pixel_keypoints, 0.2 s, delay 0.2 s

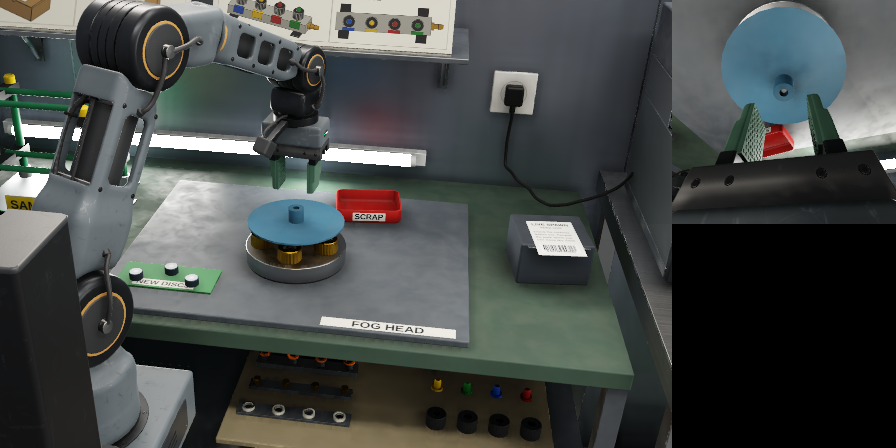R -64 -70 1290, -2 88 47, -97 -14 21, 46. Base. Camera 698, 3 -88 -47

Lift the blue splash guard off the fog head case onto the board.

R459357512
